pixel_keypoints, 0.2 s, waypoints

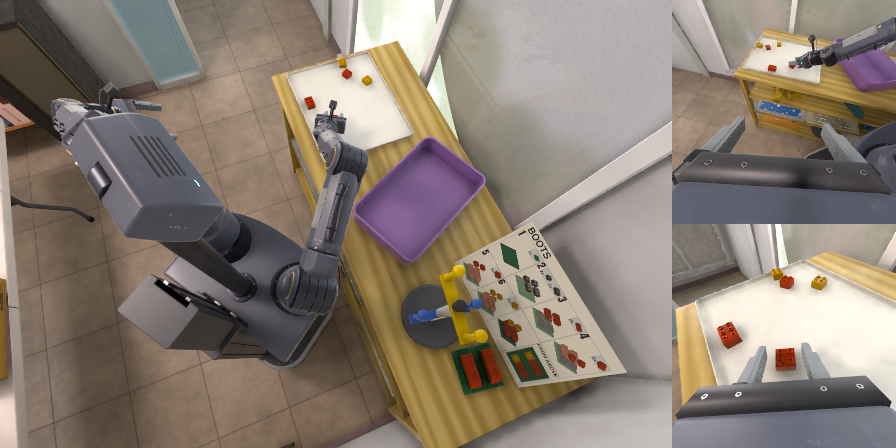R -9 -424 1343, 12 -58 81, 99 16 -3, 49. L -496 -295 997, 66 -16 74, 52 80 -29, 110. Base. Camera 1156, 2 -35 -94

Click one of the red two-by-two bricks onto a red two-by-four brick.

R493354514488336513505340514 L283343500 B500500500
